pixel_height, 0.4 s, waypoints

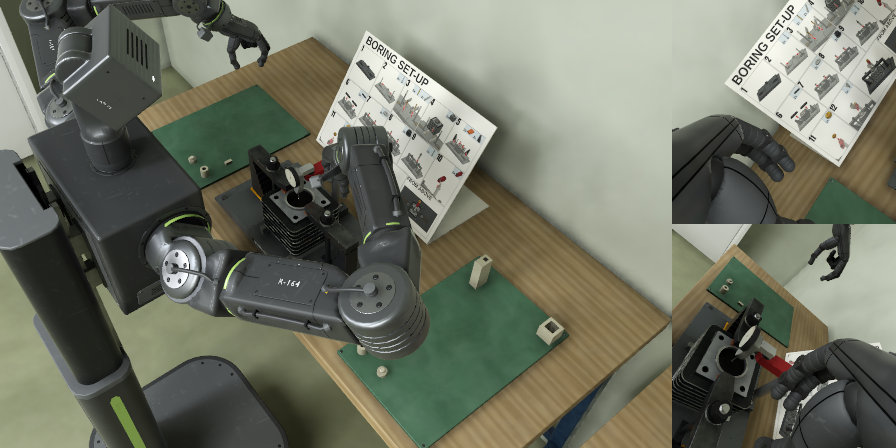R 7 876 843, 7 100 4, -37 -1 93, 30, tips 13 18 104, 20 61 105, 5 61 105, -8 33 56, -18 33 50. L -189 902 1238, 0 100 0, -95 0 -30, 39, tips 13 -13 105, 20 -65 105, 6 -65 106, -8 -34 55, -18 -32 50. Base. Camera 1162, 0 76 65, 100 0 0

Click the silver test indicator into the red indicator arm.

R352203293496514509501t500500500i500500500m500501500r500500500l500500500 L248062260500500500501t500500500r500500500l500500500 B500500500
